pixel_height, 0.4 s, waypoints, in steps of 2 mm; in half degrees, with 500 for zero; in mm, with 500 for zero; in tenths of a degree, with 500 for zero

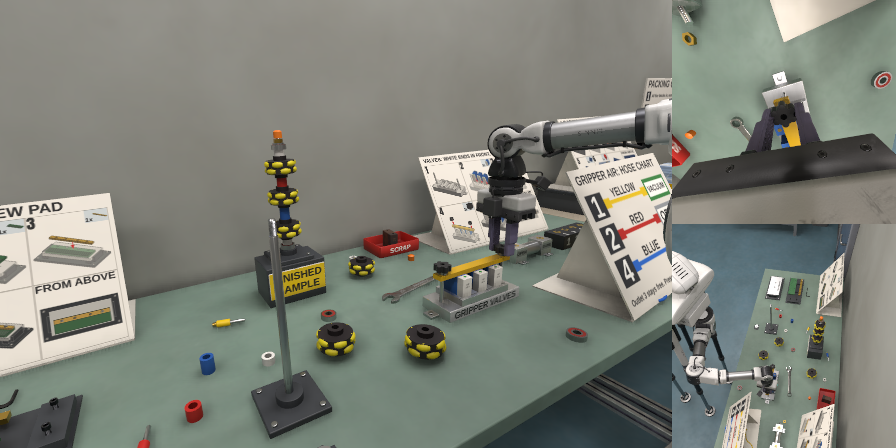R 344 283 741, 1 100 0, 41 0 -91, 30. Base. Camera 1238, -1 28 96, 100 5 0

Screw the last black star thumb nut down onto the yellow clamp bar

R502246478501498501511 B500500500
